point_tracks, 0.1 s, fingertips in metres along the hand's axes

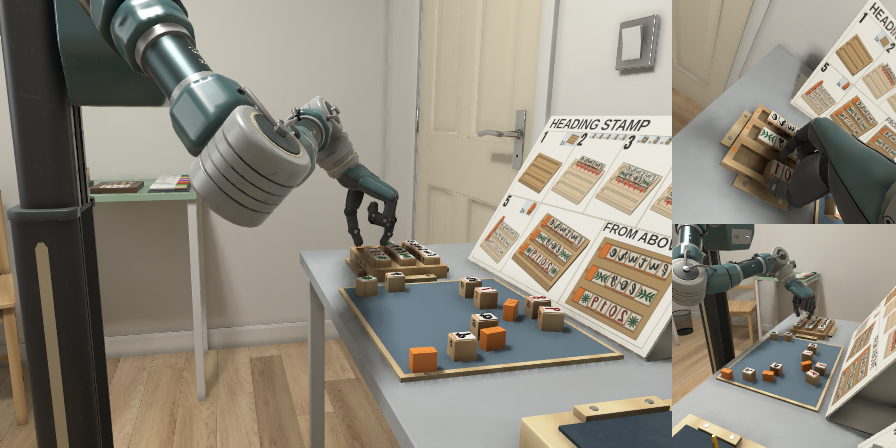R 63 25 921, -1 97 23, 98 -3 18, 17, tips 15 24 124, 15 69 125, 7 44 65, -10 41 58, -21 40 52. Base. Camera 263, 0 -98 -20
0: (373.0, 169.0, 0.894)
1: (360.5, 237.8, 0.918)
2: (381.2, 237.2, 0.924)
3 thumb: (0.015, 0.024, 0.124)
4 index: (0.015, 0.069, 0.125)
5 middle: (0.007, 0.044, 0.065)
6 ring: (-0.010, 0.041, 0.058)
7 little: (-0.021, 0.040, 0.052)
base: (0.000, 0.000, 0.000)

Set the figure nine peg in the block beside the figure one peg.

0: (376.0, 161.4, 0.885)
1: (363.3, 231.1, 0.909)
2: (384.2, 230.5, 0.915)
5 middle: (0.006, 0.043, 0.072)
6 ring: (-0.010, 0.040, 0.064)
7 little: (-0.022, 0.040, 0.056)
